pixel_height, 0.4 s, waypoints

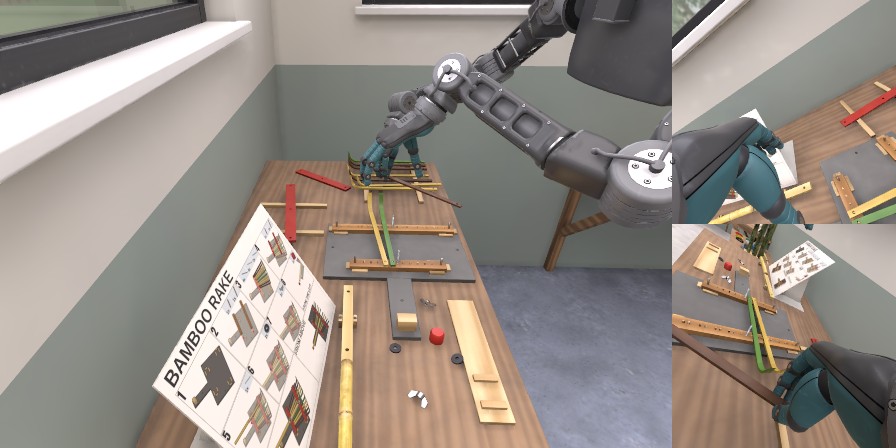R 157 551 1167, 0 100 2, -60 2 -80, 8, tips 15 35 124, 24 58 125, 6 57 125, -10 43 56. L 119 369 780, 0 100 0, 99 0 14, 96, tips 15 12 123, 21 -106 124, 4 -106 125, -13 -107 122. Base. Camera 650, 0 54 84, 100 0 0

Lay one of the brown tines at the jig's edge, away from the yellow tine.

R412181098500567501492t501514495i499493498m500493497r500500500 L392173281500500500500 B500500500
